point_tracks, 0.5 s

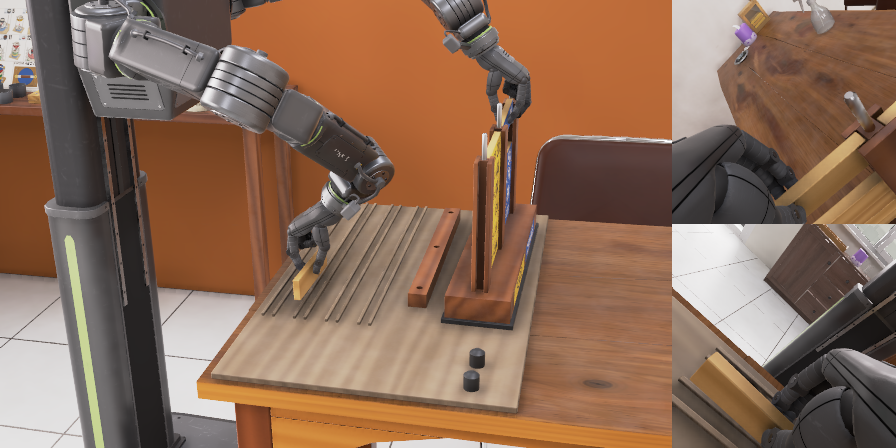R -43 70 1552, 4 92 38, -97 -6 25, 6, tips 13 29 104, 20 47 106, 6 47 105, -8 34 51, -17 34 47. L 288 -184 1616, -1 92 40, -96 -12 26, 6, tips 12 -29 104, 20 -48 105, 5 -47 105, -8 -36 47, -18 -35 43. Base. Camera 1479, -3 -93 -38
0: (304.8, 197.1, 1.506)
1: (316.1, 266.6, 1.549)
2: (300.8, 265.4, 1.555)
3: (0.013, 0.029, 0.104)
4: (0.020, 0.047, 0.106)
5: (0.006, 0.047, 0.105)
6: (-0.008, 0.034, 0.051)
7: (-0.017, 0.034, 0.047)
10: (510.8, 44.3, 1.568)
11: (497.3, 113.8, 1.619)
12: (512.7, 115.3, 1.612)
13: (0.012, -0.029, 0.104)
14: (0.020, -0.048, 0.105)
15: (0.005, -0.047, 0.105)
16: (-0.008, -0.036, 0.047)
17: (-0.018, -0.035, 0.043)
base: (0.000, 0.000, 0.000)

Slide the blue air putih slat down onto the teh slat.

0: (299.2, 181.6, 1.499)
1: (308.7, 251.7, 1.542)
2: (296.9, 250.8, 1.547)
3: (0.015, 0.046, 0.098)
4: (0.018, 0.037, 0.102)
5: (0.005, 0.039, 0.102)
6: (-0.008, 0.034, 0.049)
7: (-0.017, 0.033, 0.044)
10: (512.0, 69.1, 1.583)
11: (498.5, 137.1, 1.633)
12: (510.2, 138.6, 1.628)
13: (0.014, -0.046, 0.098)
14: (0.019, -0.040, 0.102)
15: (0.005, -0.038, 0.099)
16: (-0.008, -0.037, 0.047)
17: (-0.018, -0.036, 0.043)
